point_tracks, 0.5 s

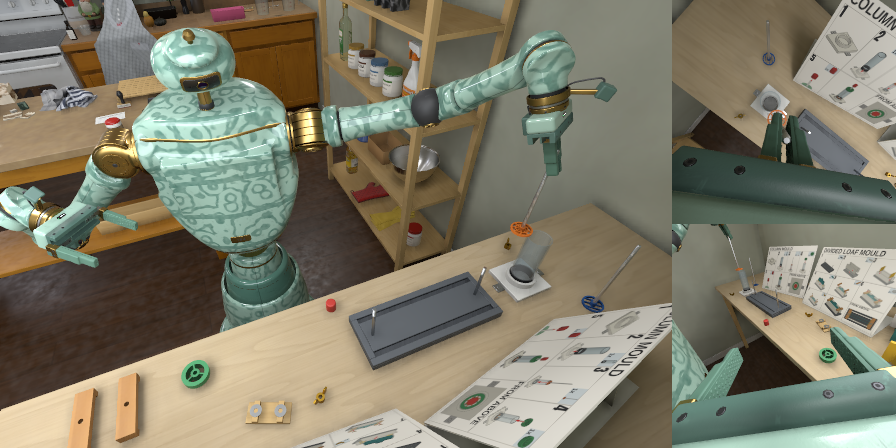R -465 37 733, 95 33 0, -20 59 -79, 110. L 438 -113 707, 33 85 41, -66 52 -55, 7. Base. Camera 770, -3 -73 -68
0: (57.0, 221.9, 0.732)
1: (132.0, 222.5, 0.784)
2: (88.1, 261.7, 0.682)
10: (548.1, 108.0, 0.658)
11: (550.6, 169.7, 0.700)
12: (554.9, 164.0, 0.715)
base: (0.000, 0.000, 0.000)

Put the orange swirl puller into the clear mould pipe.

0: (56.8, 221.9, 0.732)
1: (131.8, 222.5, 0.784)
2: (87.9, 261.7, 0.682)
10: (559.1, 109.6, 0.665)
11: (562.8, 169.2, 0.710)
12: (565.2, 164.7, 0.721)
